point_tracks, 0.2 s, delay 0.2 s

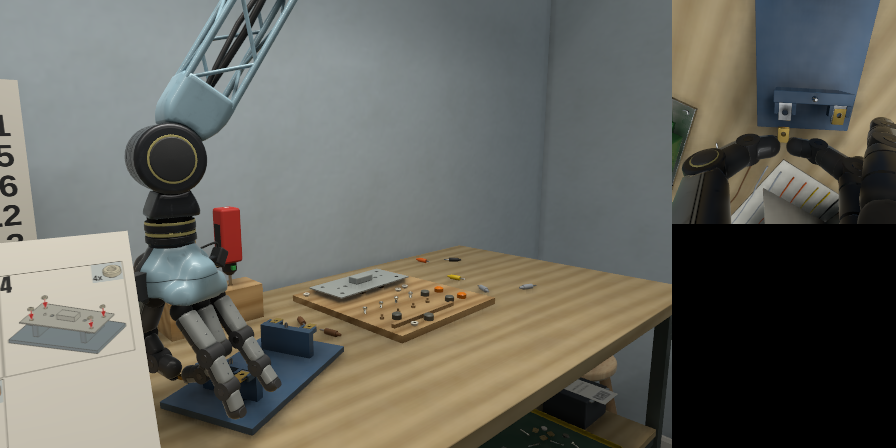R -196 196 620, 2 99 17, 90 6 -43, 7, tips 0 -17 158, 30 114 166, 0 13 160, -30 106 170. Camera 349, -2 -99 -17
0: (174.3, 285.6, 0.600)
1: (173.6, 374.1, 0.626)
2: (189.5, 378.1, 0.614)
3: (0.000, -0.017, 0.158)
4: (0.030, 0.114, 0.166)
5: (0.000, 0.013, 0.160)
6: (-0.030, 0.106, 0.170)

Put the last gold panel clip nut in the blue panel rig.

0: (175.7, 286.6, 0.602)
1: (176.5, 375.2, 0.627)
2: (188.4, 378.3, 0.618)
3: (0.000, -0.015, 0.157)
4: (0.030, 0.115, 0.166)
5: (0.000, 0.010, 0.158)
